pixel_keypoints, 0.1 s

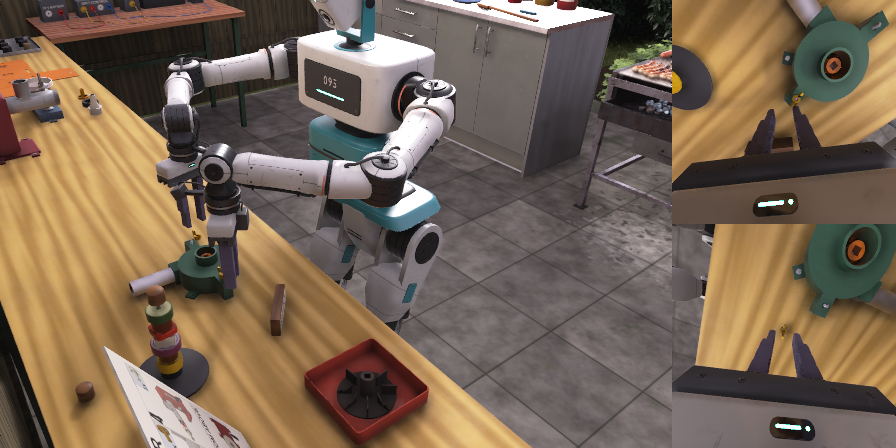R -347 -14 1399, 0 85 53, -65 41 -65, 32. L -216 108 1188, 0 84 54, -2 -54 84, 33. Base. Camera 792, 0 -85 -53

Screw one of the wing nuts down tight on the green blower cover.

R351425500 L377509490385572489382592493 B500500500
